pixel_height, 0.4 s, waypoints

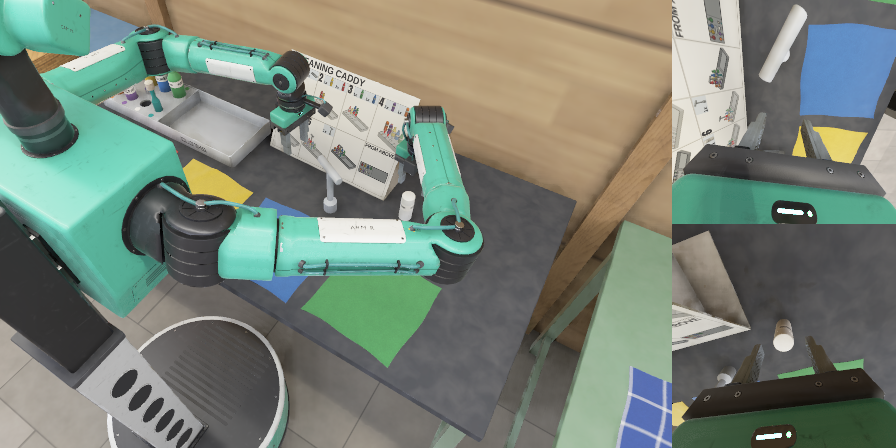R 204 880 807, 0 100 0, 77 0 -63, 62. L -102 798 875, -1 100 0, -63 0 -77, 52. Base. Camera 1008, 0 79 61, 100 0 0

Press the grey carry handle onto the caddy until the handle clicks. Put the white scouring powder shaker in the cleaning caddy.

R412184128500500500500 L319151209500530500500 B500500500
